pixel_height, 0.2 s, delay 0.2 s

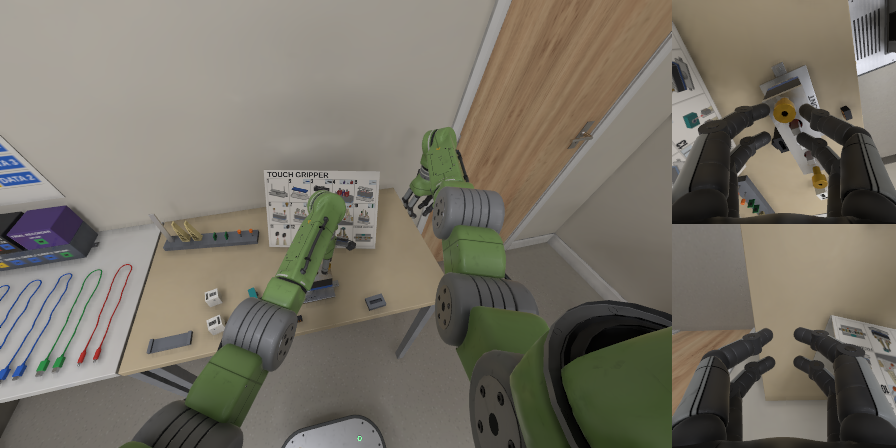R 279 613 621, 0 100 1, -98 1 -22, 22, tips 18 -19 146, 18 19 147, -18 19 146, -18 -19 146. L -45 679 449, -8 100 2, -21 0 -98, 31, tips 19 24 147, 18 -23 147, -18 -23 146, -18 23 146. Base. Camera 813, 0 74 67, 100 0 0

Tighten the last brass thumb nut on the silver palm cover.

R417209200500500500499i500501500m500500500r500500500 L322267133500397500501t500500500i500500500m500500500r500500500 B500500500
